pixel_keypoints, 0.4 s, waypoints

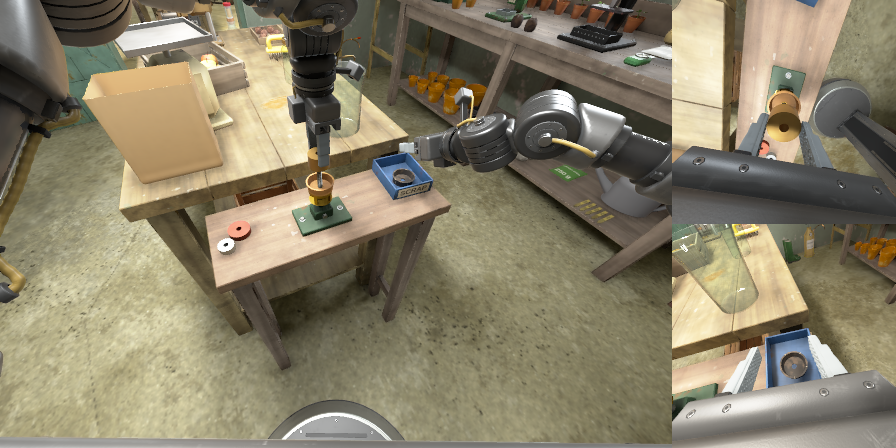R 196 -190 644, -28 -27 92, 94 -25 22, 66. L -35 -141 535, 0 66 75, 40 69 -60, 44. Camera 501, 0 -66 -76

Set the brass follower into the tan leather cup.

R614380500 L479338572488431566478408555
